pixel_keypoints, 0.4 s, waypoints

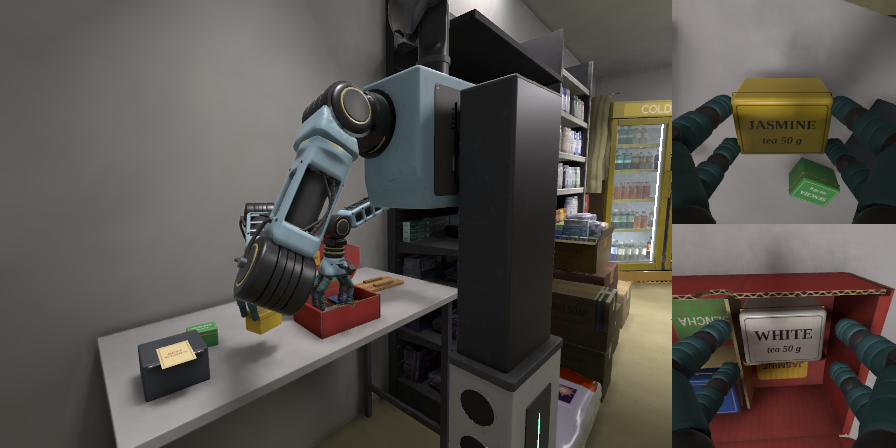R -12 225 887, -4 99 10, -80 2 -59, 73, tips 19 -45 131, 19 44 131, -19 44 131, -19 -44 131. L -176 201 739, 0 99 14, -56 11 -82, 66, tips 19 40 131, 19 -43 131, -19 -42 131, -19 40 131. Base. Camera 398, -3 -99 -11

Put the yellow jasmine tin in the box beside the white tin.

R521510542525564551513573536t500501500i500500500m500500500r500499500 L460520646451588662471579625t500482497i500528496m500527496r500474496
